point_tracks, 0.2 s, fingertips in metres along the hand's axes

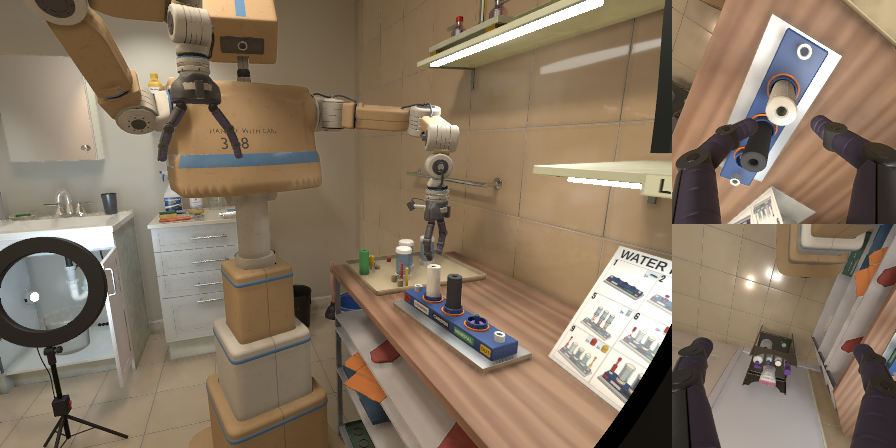R -271 -144 734, 2 98 22, 85 -13 50, 126, tips 0 -74 146, 0 74 147. L 272 78 997, 2 98 22, 61 -18 77, 48, tips 0 33 146, 0 -32 146. Base. Camera 1286, -2 -98 -22
0: (195.0, 89.5, 0.708)
1: (161.7, 153.2, 0.697)
2: (236.8, 150.9, 0.771)
3 thumb: (0.000, -0.074, 0.146)
4 index: (0.000, 0.074, 0.147)
10: (435.5, 208.6, 0.971)
11: (438.6, 248.5, 1.024)
12: (428.5, 254.5, 0.971)
13 thumb: (0.000, 0.033, 0.146)
14 index: (0.000, -0.032, 0.146)
base: (0.000, 0.000, 0.000)

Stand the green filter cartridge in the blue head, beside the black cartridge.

0: (195.2, 89.5, 0.708)
1: (162.1, 153.1, 0.698)
2: (237.1, 150.8, 0.772)
10: (435.5, 208.6, 0.972)
11: (438.5, 248.5, 1.025)
12: (428.5, 254.5, 0.972)
13 thumb: (0.000, 0.032, 0.145)
base: (0.016, -0.017, 0.028)
